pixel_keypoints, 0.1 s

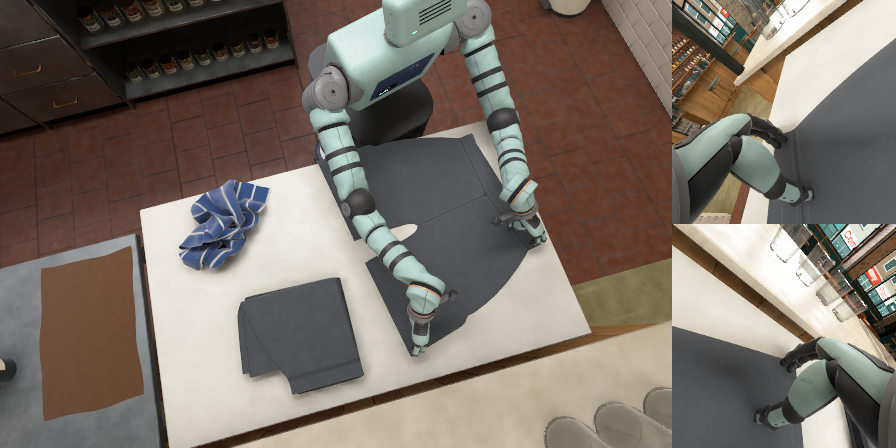R 219 297 1031, 4 29 96, -8 96 -28, 60, tips 13 3 105, 18 76 105, 4 76 105. L 532 31 1097, 4 29 96, -82 -54 20, 60, tips 13 -3 105, 17 -75 105, 4 -76 105. Base. Camera 1943, -4 -28 -96

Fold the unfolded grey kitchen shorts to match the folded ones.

R588663503580643501579684504t500503500i500497500m500497500 L702498503671505502693525504t500498500i501503501m500503501
